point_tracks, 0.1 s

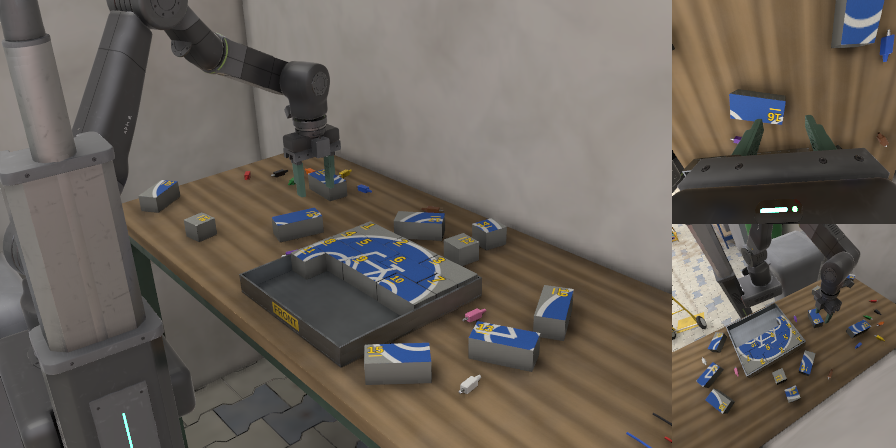R -43 -79 1576, 7 90 43, 83 -29 48, 60. Camera 1555, -7 -90 -43
0: (309.9, 130.7, 1.525)
1: (298.4, 190.3, 1.557)
2: (330.5, 180.2, 1.595)

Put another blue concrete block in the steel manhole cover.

0: (313.4, 121.6, 1.578)
1: (302.4, 179.3, 1.611)
2: (333.5, 169.7, 1.649)
